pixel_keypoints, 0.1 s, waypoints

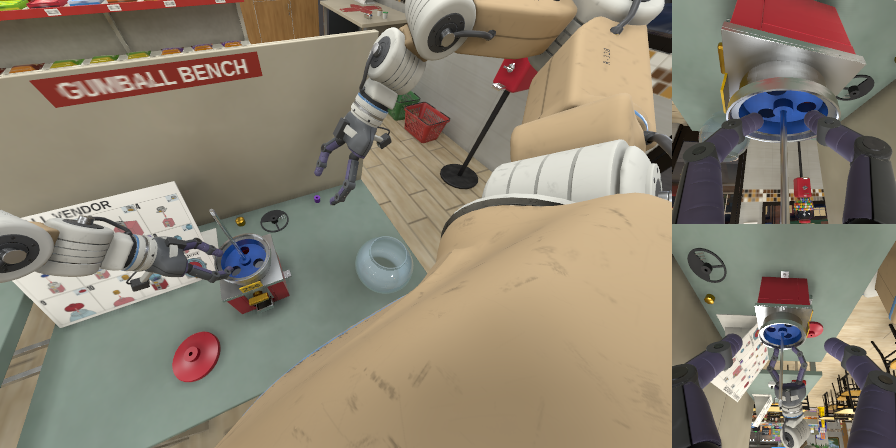R -20 -85 475, -47 67 58, 38 74 -55, 76, tips 0 -47 146, 0 46 147. L -263 86 516, 42 23 88, -63 -62 46, 37, tips 0 27 146, 0 -27 147. Base. Head -44 53. Camera 665, 0 -60 -80

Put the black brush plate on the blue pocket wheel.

R515367525481424512494460528t500512500i500488500 L321548475375540486387573473t500512500i500488500 B500500500 E503500
